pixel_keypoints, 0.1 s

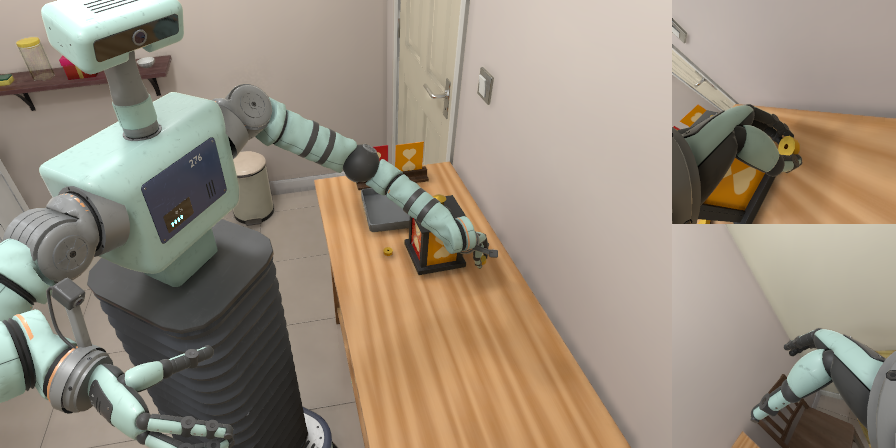R -123 166 483, 91 -6 40, 36 57 -74, 81, tips 13 -10 103, 18 89 104, 3 90 105. L 382 95 1284, 29 75 59, -40 66 -64, 21, tips 13 -22 104, 20 -56 105, 5 -55 105. Base. Camera 1008, -6 -77 -63

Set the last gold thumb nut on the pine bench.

R241786501368689501386814500 L626516514626571520629562511t501487496i499507498m501505497 B500500500
